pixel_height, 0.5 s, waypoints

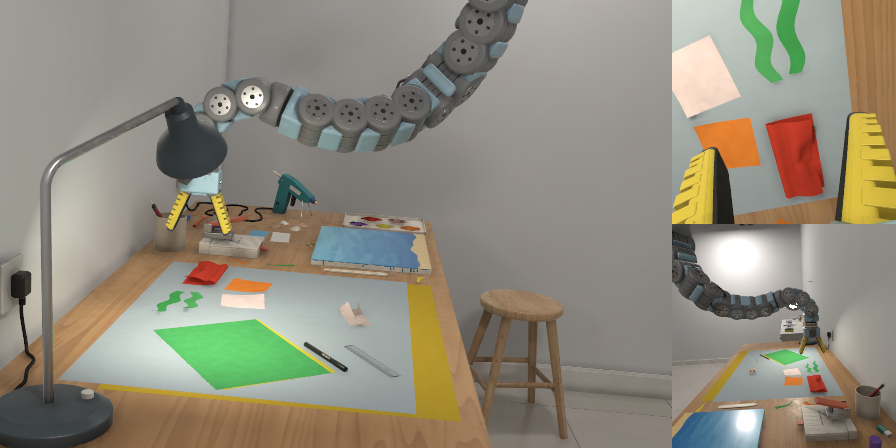R -260 427 1843, 0 100 0, -100 0 2, 90. Base. Camera 555, 2 21 98, 100 -8 0

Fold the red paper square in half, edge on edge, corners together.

R197229132500500500500 B500500500
